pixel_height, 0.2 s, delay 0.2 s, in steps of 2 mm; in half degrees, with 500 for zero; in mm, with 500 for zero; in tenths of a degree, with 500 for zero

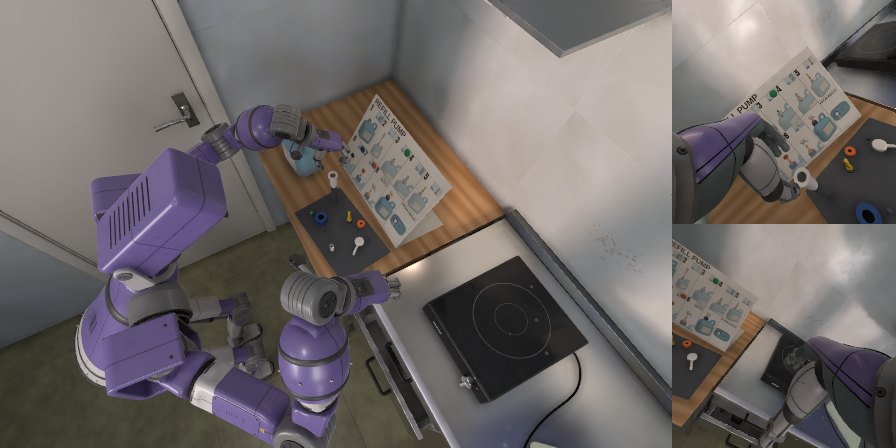R 27 713 202, 0 100 0, 92 0 40, 96, tips 15 -12 123, 21 106 124, 4 106 125, -13 107 122. L -51 841 646, 0 100 0, -96 0 -29, 48, tips 15 -15 124, 24 -78 125, 6 -78 125, -10 -40 66. Base. Camera 1870, -4 88 46, 100 5 0

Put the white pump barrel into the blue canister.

R364296578 L331169499500500500501t500501500i500500500m500500500r500500500 B500500500
